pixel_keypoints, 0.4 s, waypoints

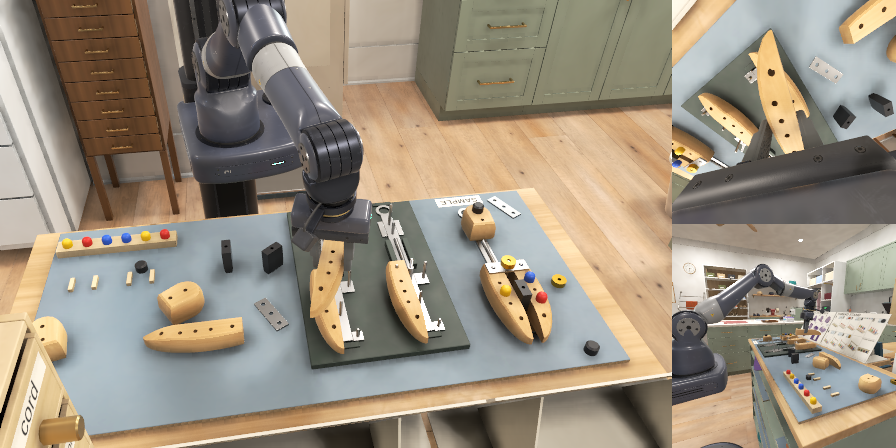R -6 57 904, 1 67 74, -99 -10 10, 37. Base. Camera 766, 1 -77 -64

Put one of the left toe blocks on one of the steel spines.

R524496541534567544504573531 B500500500
